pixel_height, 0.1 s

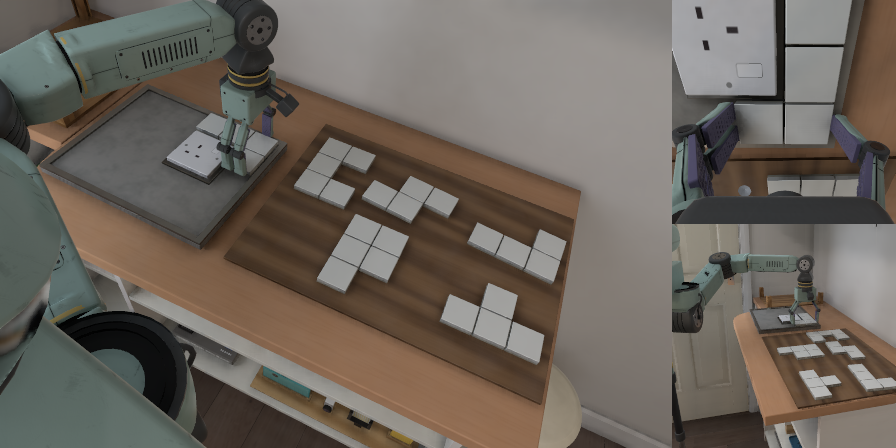R -87 610 658, 0 100 0, 44 0 90, 98. Base. Camera 644, 8 77 63, 99 -11 0

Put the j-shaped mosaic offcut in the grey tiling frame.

R251149030500500500490
